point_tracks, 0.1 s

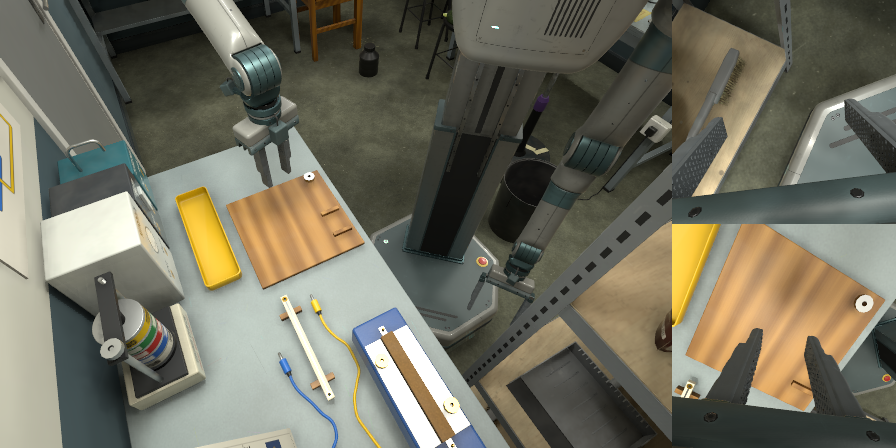R -135 -113 876, 1 58 82, 67 -61 43, 46. L 505 296 1258, -22 85 49, -88 -38 27, 128. Base. Camera 1667, -2 -57 -82
0: (267.6, 132.1, 0.778)
1: (264.7, 181.1, 0.861)
2: (286.1, 164.9, 0.890)
10: (506.1, 285.6, 1.200)
11: (467.9, 303.9, 1.278)
12: (513.0, 324.2, 1.238)
base: (0.000, 0.000, 0.000)

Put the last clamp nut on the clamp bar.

0: (284.8, 126.7, 0.842)
1: (283.8, 174.1, 0.923)
2: (297.6, 156.1, 0.957)
10: (506.1, 285.7, 1.200)
11: (467.9, 303.9, 1.278)
12: (513.0, 324.3, 1.238)
